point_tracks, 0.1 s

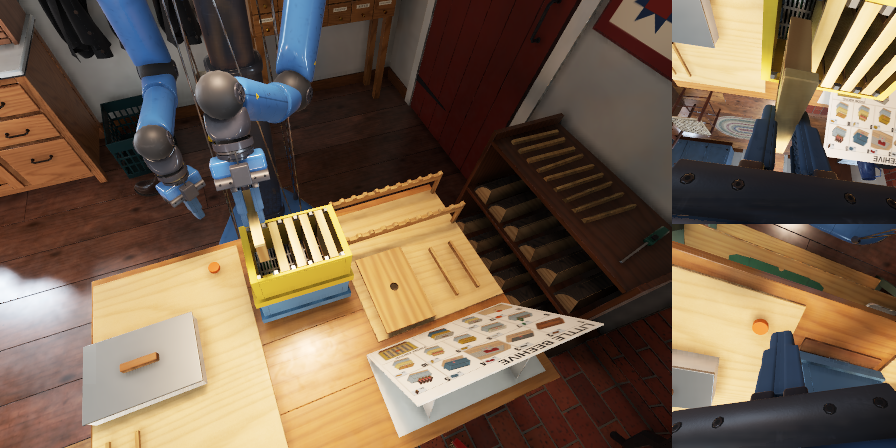R -366 -30 904, 13 65 75, 64 -63 45, 0. L -160 -14 660, 13 88 46, 95 -24 20, 19. Base. Camera 921, 4 -55 -83
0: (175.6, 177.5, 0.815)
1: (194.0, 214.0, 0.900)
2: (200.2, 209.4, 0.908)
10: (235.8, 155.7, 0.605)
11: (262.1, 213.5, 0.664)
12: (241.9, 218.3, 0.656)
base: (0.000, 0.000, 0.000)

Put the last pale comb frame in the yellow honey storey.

0: (175.9, 177.4, 0.815)
1: (194.3, 213.9, 0.900)
2: (200.5, 209.2, 0.909)
10: (235.2, 162.2, 0.614)
11: (256.4, 219.9, 0.671)
12: (246.2, 222.3, 0.667)
